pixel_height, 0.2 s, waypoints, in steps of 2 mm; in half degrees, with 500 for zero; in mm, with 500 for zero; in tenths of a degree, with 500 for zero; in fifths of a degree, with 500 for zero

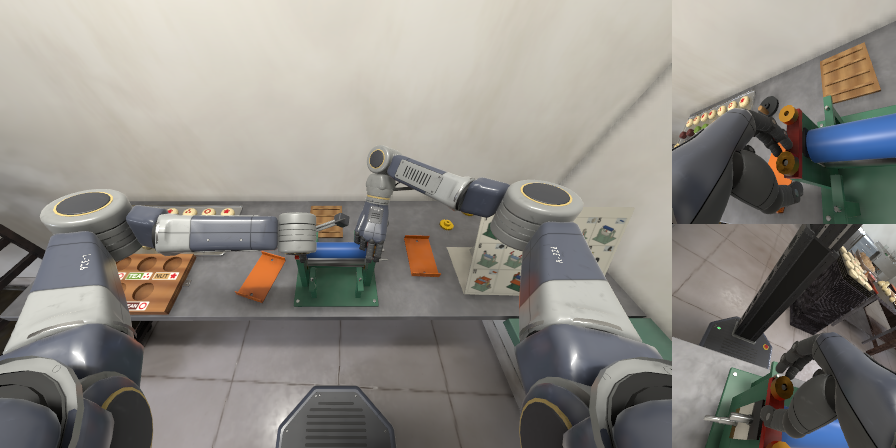R 105 510 360, 0 100 -1, -26 0 -97, 43, tips 19 17 125, 24 74 125, 6 75 126, -10 40 66, -21 39 60. L -102 509 355, 0 100 0, 43 0 -90, 39, tips 15 -19 124, 24 -74 125, 5 -73 125, -10 -40 66, -21 -39 59. Base. Head 0 48. Camera 1527, 0 75 67, 100 0 0

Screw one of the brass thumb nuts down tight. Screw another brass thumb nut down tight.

R373248509500500501496t493503500i501500500m500500500r500499499l499500499 L298250509500500500501t500500500i500499501m501498500r500500500l501500500 B500500500
